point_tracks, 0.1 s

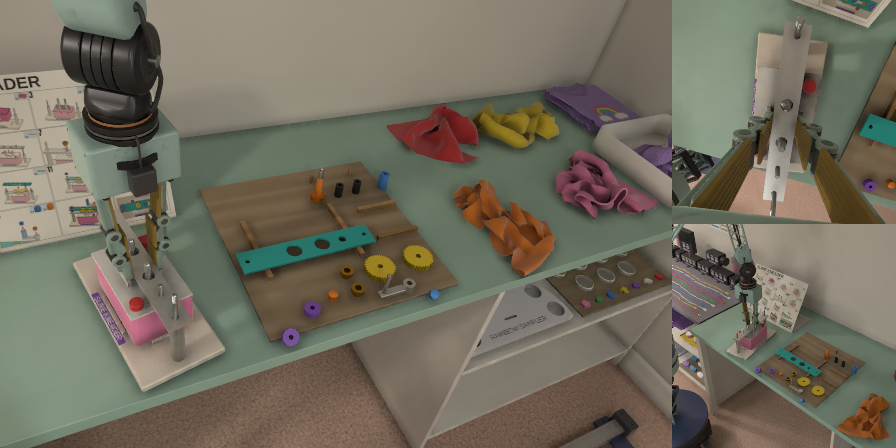R -306 51 865, -14 74 66, 79 -32 52, 35. Base. Camera 780, 14 -74 -66
0: (131.3, 196.6, 0.786)
1: (121.5, 262.1, 0.850)
2: (156.1, 249.7, 0.879)
base: (0.000, 0.000, 0.000)

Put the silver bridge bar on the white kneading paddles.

0: (131.1, 197.4, 0.786)
1: (132.3, 258.4, 0.861)
2: (144.8, 253.9, 0.871)
